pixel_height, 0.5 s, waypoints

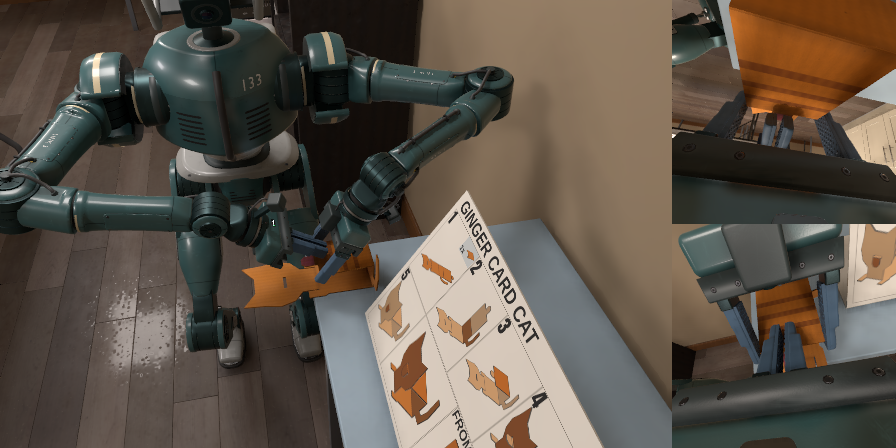R -44 722 702, 83 54 15, 17 1 -99, 5. L -46 743 697, -54 83 -11, 18 0 -98, 79. Base. Camera 799, -1 68 73, 100 2 0

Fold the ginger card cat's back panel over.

R320249075500498500503 L317258055500500500514 B500500500
